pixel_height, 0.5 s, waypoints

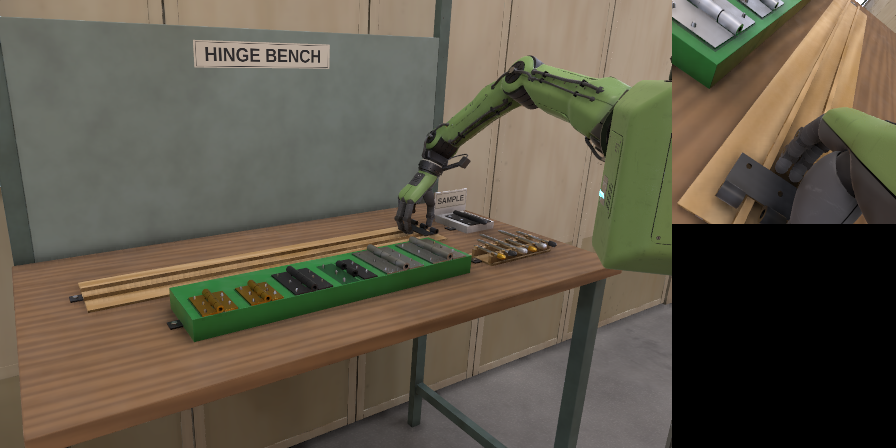R 221 407 1323, 12 99 7, -85 14 -52, 53, tips 15 13 124, 24 80 125, 6 81 125, -10 40 66. Base. Camera 431, 1 29 96, 100 -2 0

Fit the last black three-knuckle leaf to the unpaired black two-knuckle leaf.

R417225022500500500476t500508500i500496500m500496500r500500498 B500500500
